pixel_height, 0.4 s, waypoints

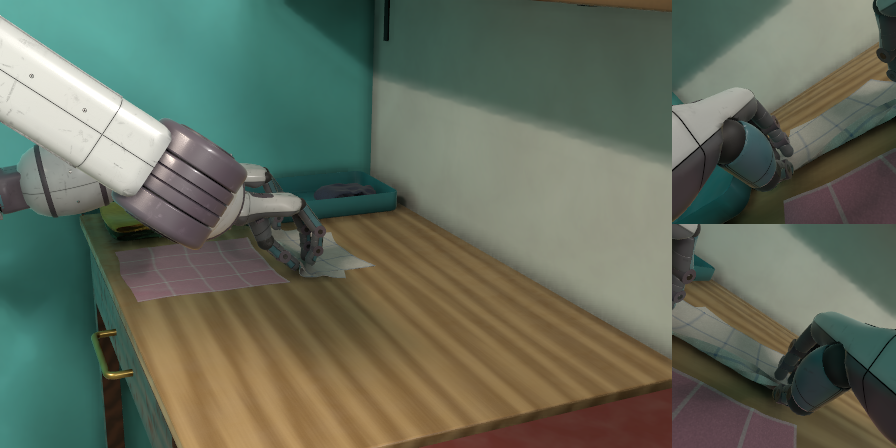R -60 512 1411, 40 91 15, 84 -42 34, 7, tips 22 45 153, 30 72 155, 6 73 154. L -130 511 1599, 40 90 16, -84 43 -33, 5, tips 20 -46 152, 30 -71 154, 5 -73 154. Base. Camera 543, 0 30 95, 100 -1 0

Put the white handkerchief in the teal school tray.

R294257030500500500516t500492500i500509500m500506500 L264223032500500500516t501508501i500492500m500494500 B500500500
